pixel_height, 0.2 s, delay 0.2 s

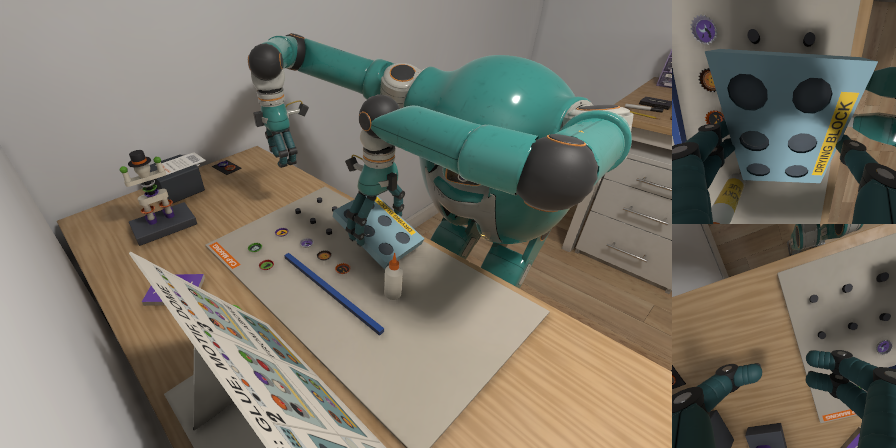R -158 440 875, 1 100 0, 46 0 -89, 41, tips 0 -30 129, 12 29 131, -12 29 131. L 62 488 662, 0 100 2, 76 -1 65, 106, tips 0 63 146, 12 -60 147, -12 -60 147. Base. Camera 557, -3 59 81, 100 5 0

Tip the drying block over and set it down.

R281160118500500500501t500500500i500500500m500500500 L371212087525500522485t500472501i500524501m500524501 B500500500
